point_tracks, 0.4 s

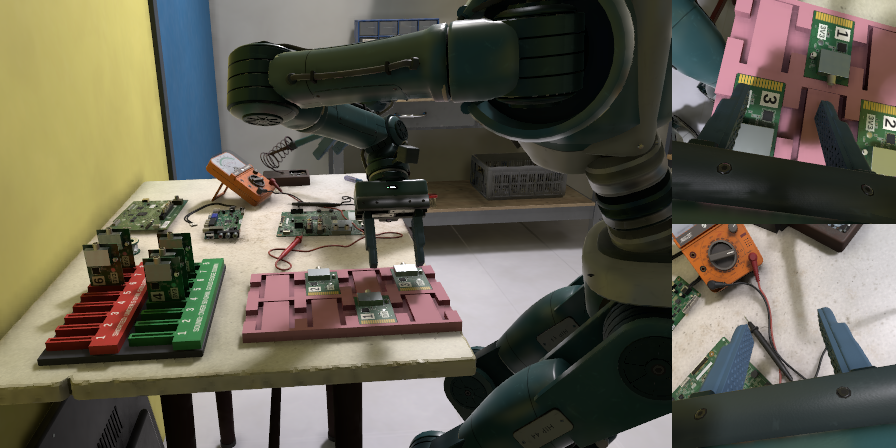R -16 -160 1277, -54 56 63, 61 -26 75, 58. L 91 52 880, 6 93 -37, -100 4 -6, 59. Base. Camera 1116, -2 -94 -33
0: (359.1, 112.4, 1.202)
1: (316.5, 152.5, 1.248)
2: (338.5, 146.7, 1.306)
10: (388.3, 185.2, 0.925)
11: (369.5, 258.4, 0.878)
12: (421.5, 256.2, 0.882)
base: (0.000, 0.000, 0.000)

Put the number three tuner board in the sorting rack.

0: (359.2, 112.4, 1.202)
1: (316.6, 152.6, 1.248)
2: (338.5, 146.7, 1.306)
10: (401.4, 187.2, 0.940)
11: (384.9, 257.5, 0.886)
12: (436.3, 255.0, 0.891)
